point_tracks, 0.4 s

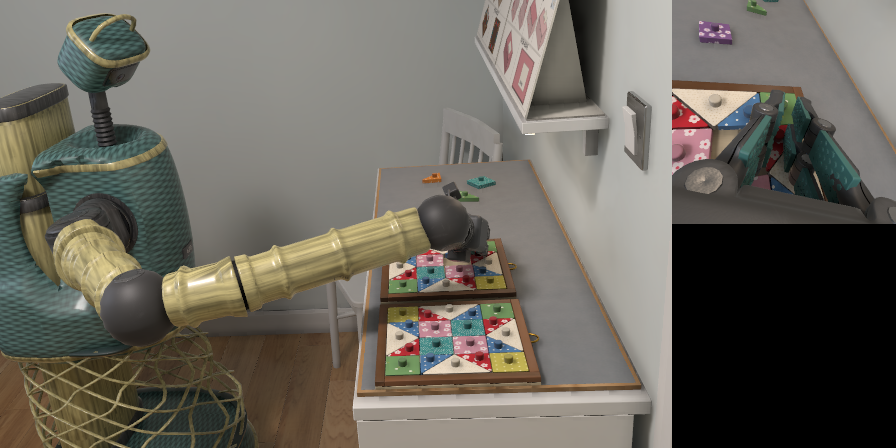R 259 30 1408, 41 14 90, 91 7 -42, 12. Base. Camera 629, -9 -92 -37
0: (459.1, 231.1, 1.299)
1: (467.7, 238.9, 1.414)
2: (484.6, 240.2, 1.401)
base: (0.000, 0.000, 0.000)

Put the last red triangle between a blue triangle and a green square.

0: (460.1, 231.8, 1.300)
1: (471.7, 240.0, 1.413)
2: (482.4, 240.9, 1.404)
